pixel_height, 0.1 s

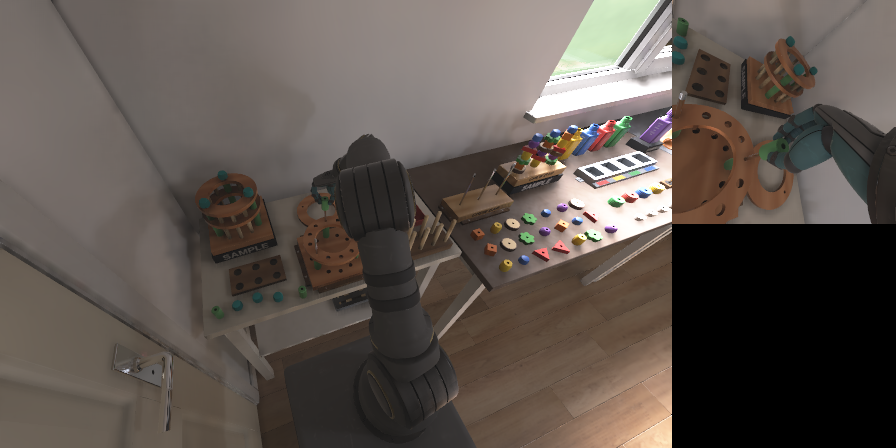R -32 555 555, 0 100 5, -94 -1 34, 15, tips 13 25 104, 20 52 105, 6 52 105. Base. Camera 744, 0 76 64, 100 0 0

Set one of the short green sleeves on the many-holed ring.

R324205164500500500486t500509498i499496499m500495498 B500500500
